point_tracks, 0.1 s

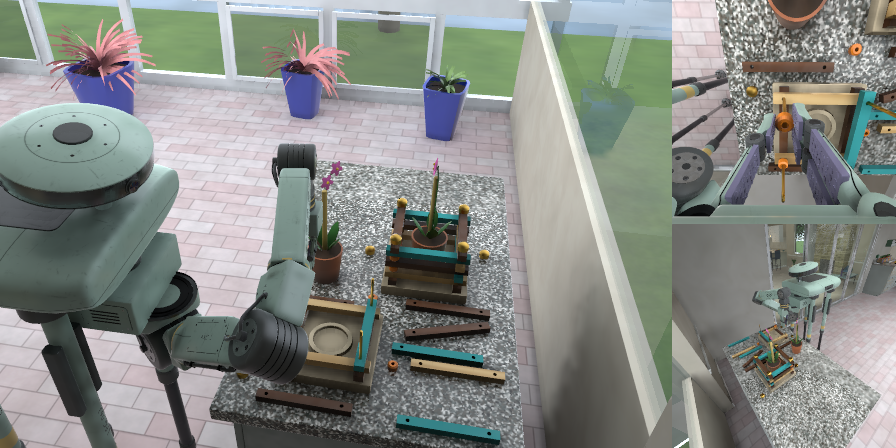R -72 83 1238, 0 81 59, 98 11 -15, 19. Base. Camera 967, 0 -81 -59
0: (298.7, 216.0, 1.168)
1: (291.8, 261.5, 1.241)
2: (310.0, 263.7, 1.235)
base: (0.000, 0.000, 0.000)

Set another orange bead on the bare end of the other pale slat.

0: (299.4, 218.5, 1.171)
1: (296.8, 264.2, 1.243)
2: (306.1, 265.4, 1.240)
